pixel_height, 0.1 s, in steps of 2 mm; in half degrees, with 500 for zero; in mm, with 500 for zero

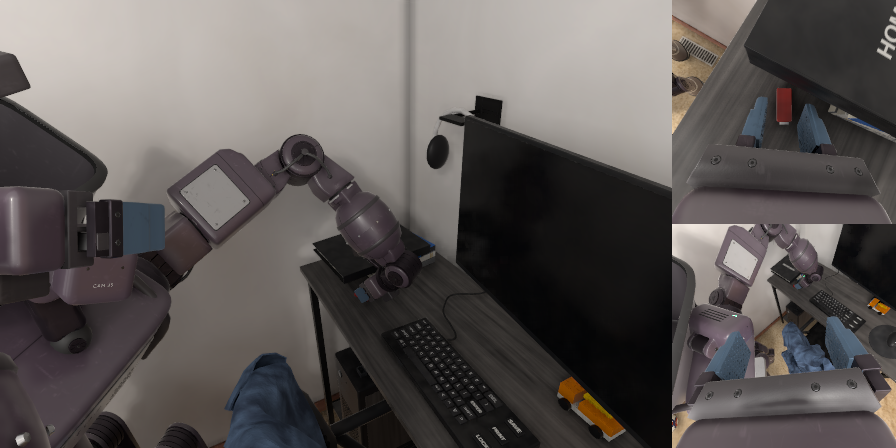R -217 149 306, 24 46 85, 97 -5 -24, 94. L 27 673 872, -49 71 51, 72 0 70, 40. Camera 1456, -4 47 88, 100 9 0

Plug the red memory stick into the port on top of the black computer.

R098226654 L365289390
